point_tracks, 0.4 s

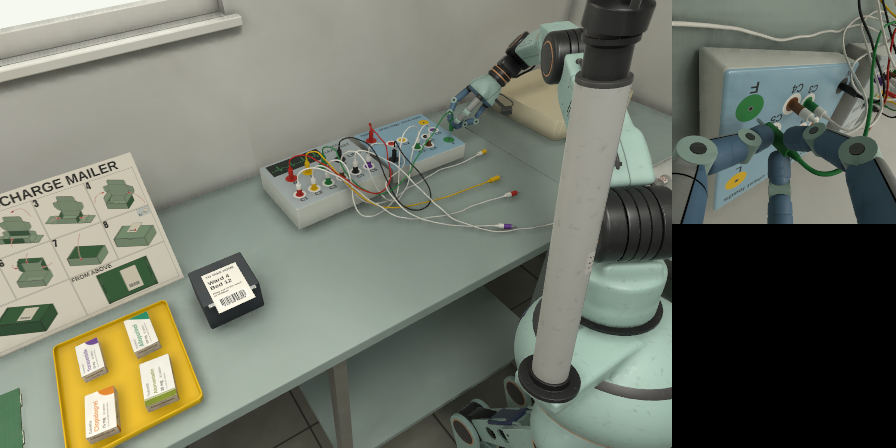R 336 -292 1338, -66 67 34, -72 -46 -52, 11, tips 0 -18 147, 11 2 144, -12 2 145. Base. Camera 785, -6 -75 -65
0: (485.7, 87.6, 1.298)
1: (456.4, 123.1, 1.346)
2: (449.9, 116.8, 1.330)
3: (0.000, -0.018, 0.147)
4: (0.011, 0.002, 0.144)
5: (-0.012, 0.002, 0.145)
base: (0.000, 0.000, 0.000)

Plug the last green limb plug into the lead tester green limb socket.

0: (485.5, 89.1, 1.300)
1: (454.9, 123.3, 1.345)
2: (450.8, 119.2, 1.334)
3: (0.000, -0.018, 0.146)
4: (-0.001, 0.002, 0.139)
5: (0.002, 0.001, 0.138)
